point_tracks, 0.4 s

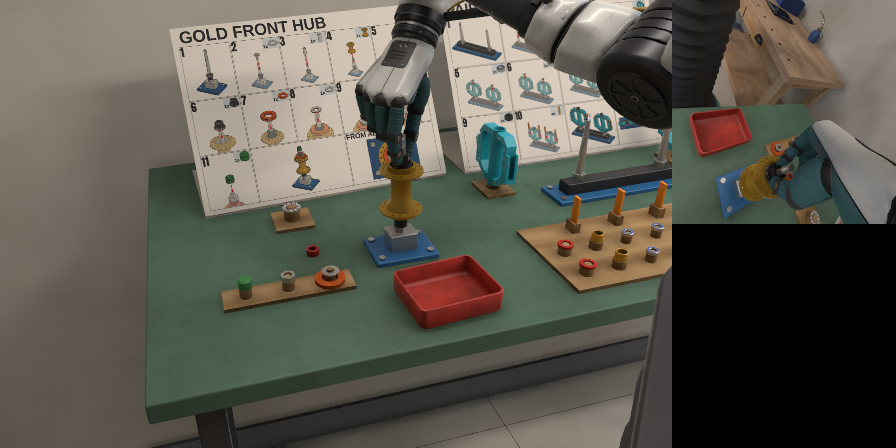R 84 -94 789, 3 87 50, -56 43 -71, 4, tips 16 33 124, 16 60 126, 7 45 62, -10 43 56, -22 41 51. Base. Camera 458, -4 -87 -50
0: (402.0, 57.7, 0.729)
1: (404.6, 147.5, 0.797)
2: (395.4, 153.9, 0.780)
3: (0.016, 0.033, 0.124)
4: (0.016, 0.060, 0.126)
5: (0.007, 0.045, 0.062)
6: (-0.010, 0.043, 0.056)
7: (-0.022, 0.041, 0.051)
base: (0.000, 0.000, 0.000)

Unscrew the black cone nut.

0: (402.3, 56.8, 0.729)
1: (406.7, 147.0, 0.796)
2: (394.8, 152.4, 0.782)
3: (0.015, 0.032, 0.124)
4: (0.016, 0.061, 0.126)
6: (-0.011, 0.043, 0.056)
7: (-0.021, 0.041, 0.051)
